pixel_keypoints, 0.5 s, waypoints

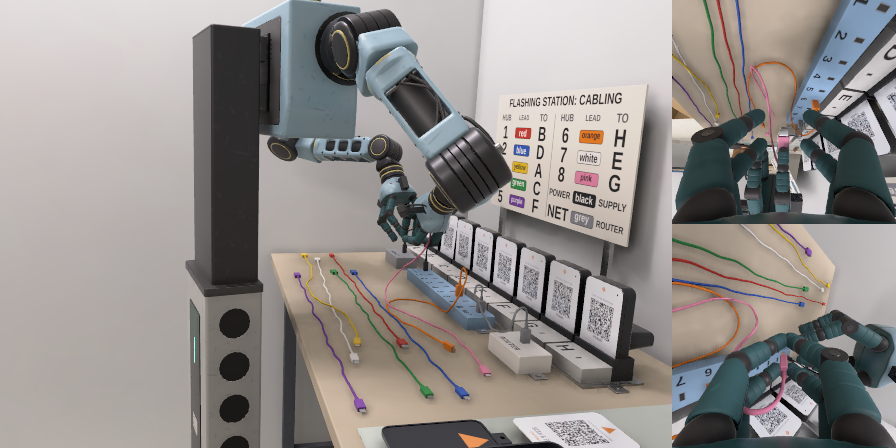R 172 26 1259, -30 51 81, -25 -86 45, 0, tips 19 -2 131, 19 7 132, -19 9 130, -19 -10 130. L 166 19 1319, 20 91 -37, 92 -5 39, 39, tips 18 27 131, 19 -27 131, -19 -27 131, -19 27 131. Base. Camera 407, 3 -98 -18

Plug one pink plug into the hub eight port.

R608455493594529468590520474t500527481i500459466m500463472r500537471 L563469477589538498570543483t500500500i500500500m500501500r500500500
